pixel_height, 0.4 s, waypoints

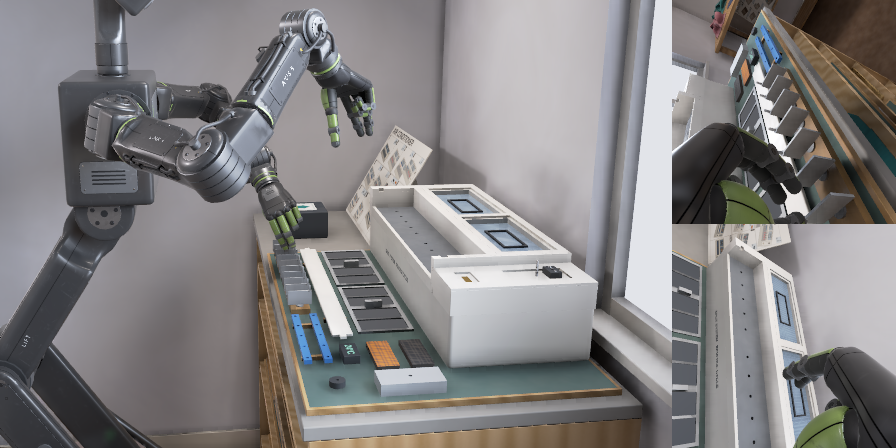R 28 243 1518, 24 97 -9, 46 -3 89, 96, tips 15 -12 123, 23 106 124, 6 106 125, -10 40 66, -22 39 59. L -108 552 1873, 41 91 1, -17 6 98, 13, tips 15 -33 124, 24 -61 125, 6 -61 125, -10 -40 66, -21 -39 59. Base. Camera 639, 0 26 97, 100 -1 0

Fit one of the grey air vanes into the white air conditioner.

R349134396t500500500i500500500m500500500r500500500l501499500 L287245079498500499501t500500500i500500500m500501499r500500499l501501500
